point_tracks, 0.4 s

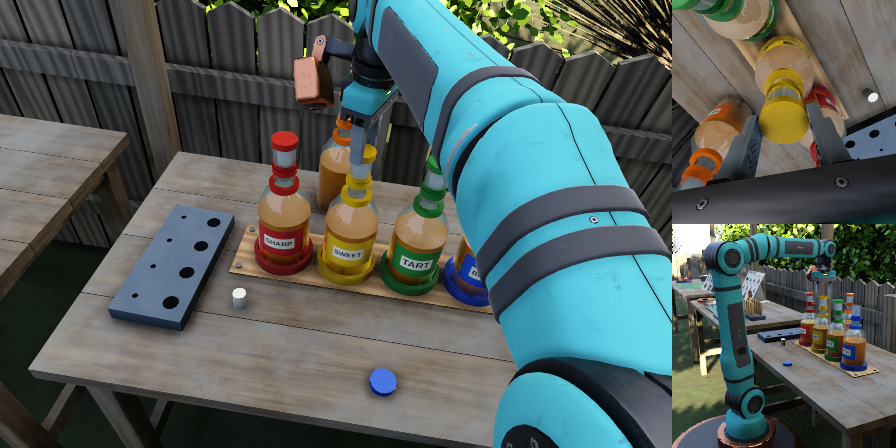R 45 -122 713, -9 71 69, -46 59 -66, 43. Camera 691, 9 -72 -69
0: (373.5, 78.5, 0.629)
1: (370.4, 139.2, 0.733)
2: (354.1, 157.6, 0.692)

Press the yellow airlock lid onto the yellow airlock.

0: (373.3, 77.2, 0.627)
1: (371.6, 136.6, 0.736)
2: (352.3, 158.9, 0.685)
